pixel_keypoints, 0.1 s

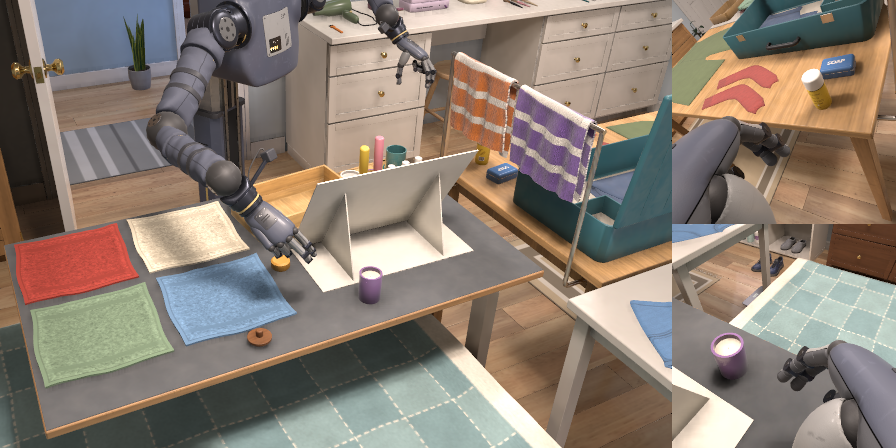R -85 45 1547, 34 49 80, 64 50 -58, 74, tips 15 2 124, 24 91 126, 6 92 125, -10 40 66, -21 39 60. L 246 -451 2264, -4 93 37, -94 -16 30, 78, tips 15 0 124, 24 -93 126, 6 -93 125, -10 -40 66, -21 -39 59. Base. Camera 1004, 3 -85 -53

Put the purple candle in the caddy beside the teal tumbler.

R445503485456523488483560483t500500500i500499500m500500500r500500499l500500500 L579230500560285501593290499t500500500i500500500m500500500r500500500l500500500 B500500500
